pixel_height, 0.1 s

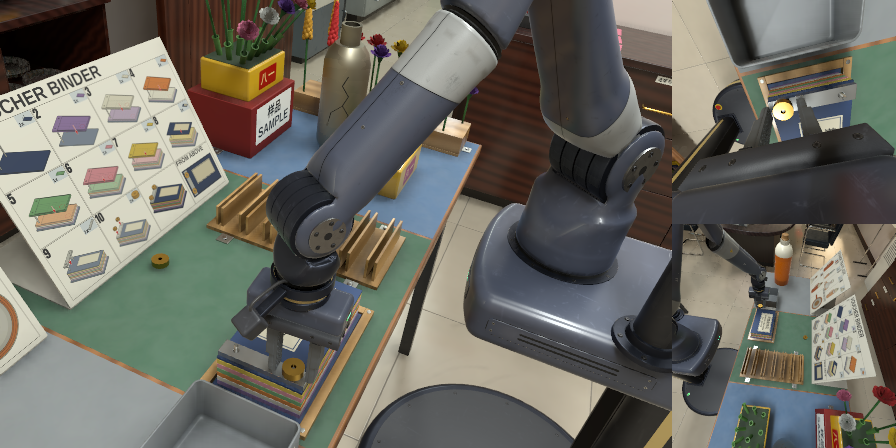R 10 539 459, 0 100 1, -95 0 32, 37. Base. Camera 621, 7 58 81, 99 -11 0

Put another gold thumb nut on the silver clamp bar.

R289347102501495500500 B500500500
